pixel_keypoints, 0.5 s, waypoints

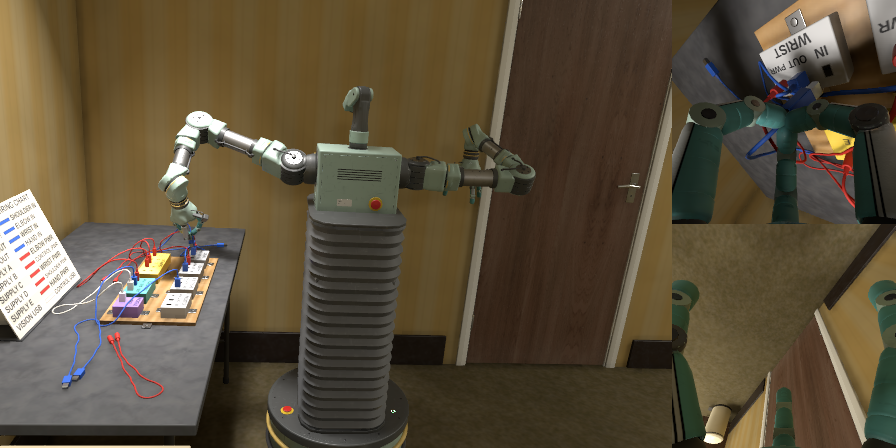R 515 -112 2145, -7 96 27, -9 -28 96, 142, tips 0 -82 147, 71 41 147, -71 41 147. L -510 38 1896, 5 70 71, 10 70 -70, 1, tips 0 9 130, 8 -1 133, -8 -2 133. Base. Camera 719, 7 -96 -27

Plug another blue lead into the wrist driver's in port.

R631412501634464501621450501 L347484502355522504355518500t500497499i488504492m512504492 B500500500
